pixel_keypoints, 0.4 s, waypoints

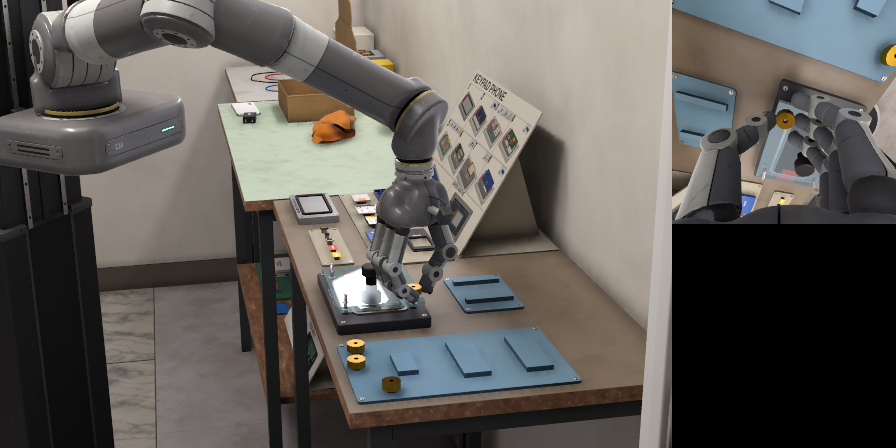R 125 93 1784, 2 95 32, -92 15 -37, 22, tips 0 -22 176, 30 18 177, 0 24 178, -30 18 177. Camera 1523, -2 -95 -32

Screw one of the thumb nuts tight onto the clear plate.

R577479499584587491569584507t500508497i500499500m500493498r500500500
